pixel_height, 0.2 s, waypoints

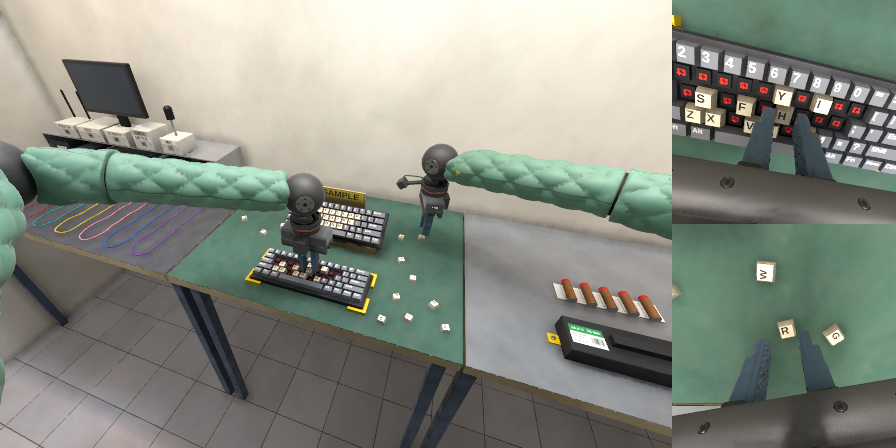R 260 526 683, 0 100 0, 11 0 99, 28. L -68 524 523, 0 100 0, 95 0 -33, 19. Camera 572, 0 60 80, 100 0 0

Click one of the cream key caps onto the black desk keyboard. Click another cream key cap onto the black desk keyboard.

R422232021500499500500 L308266046500500500481
